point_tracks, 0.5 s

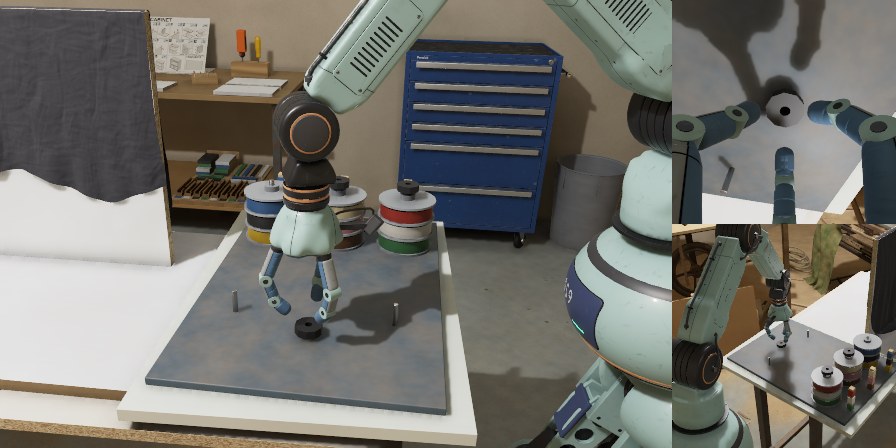R -39 110 826, -1 91 41, -38 37 -85, 45, tips 0 -31 147, 27 15 147, -26 16 146. Base. Camera 554, 2 -91 -41
0: (305.6, 223.1, 0.778)
1: (316.1, 291.0, 0.854)
2: (296.4, 313.9, 0.799)
3: (0.000, -0.031, 0.147)
4: (0.027, 0.015, 0.147)
5: (-0.026, 0.016, 0.146)
base: (0.000, 0.000, 0.000)

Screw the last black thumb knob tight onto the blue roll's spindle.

0: (306.9, 246.6, 0.792)
1: (315.4, 313.5, 0.863)
2: (299.8, 332.8, 0.818)
3: (0.000, -0.023, 0.147)
4: (0.020, 0.011, 0.147)
5: (-0.021, 0.012, 0.146)
